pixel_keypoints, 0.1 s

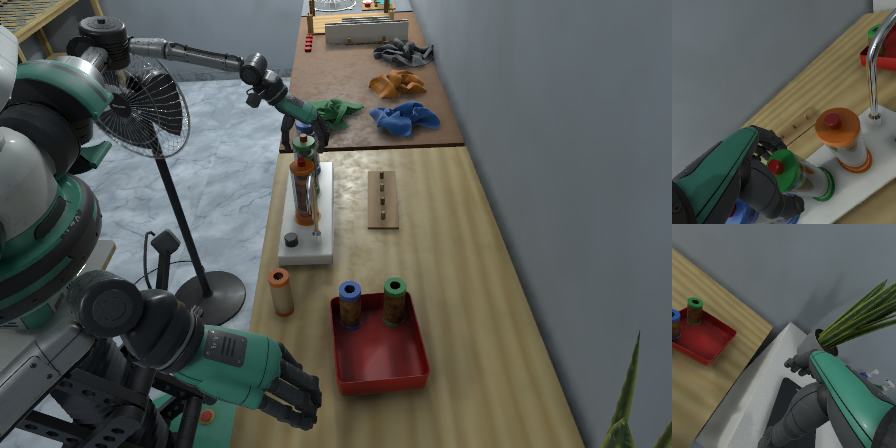R -88 200 538, 4 75 66, 100 -3 -3, 96, tips 15 -12 123, 21 106 124, 4 106 125, -13 107 122, -28 104 102. L -80 -194 1164, 3 74 67, -100 -4 8, 68, tips 15 -5 125, 21 -88 126, 4 -88 125, -13 -89 122, -27 -89 109. Base. Camera 806, -4 -75 -66

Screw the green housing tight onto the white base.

R405664500t500500500 L464319499452388490484380509t501501500i500500500m500500500r500500500l500500500 B500500500
